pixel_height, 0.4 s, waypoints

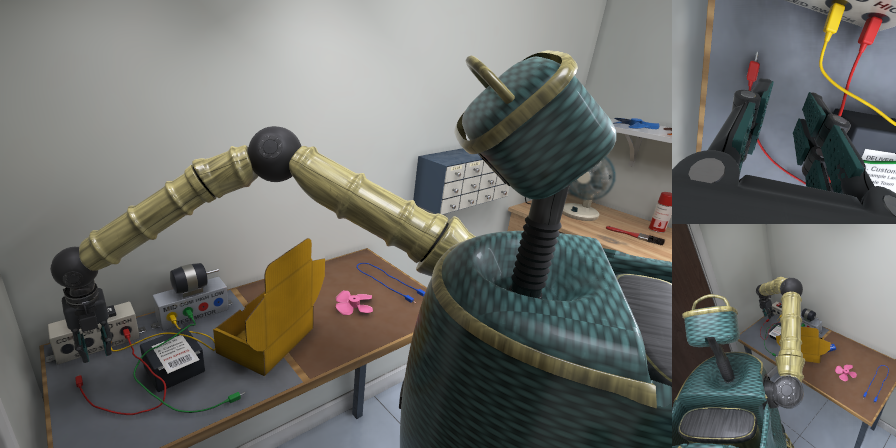R -547 712 818, -7 99 10, 84 0 54, 34. Base. Camera 820, 1 42 91, 100 -3 0

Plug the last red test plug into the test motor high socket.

R073362087499501500500 B500500500
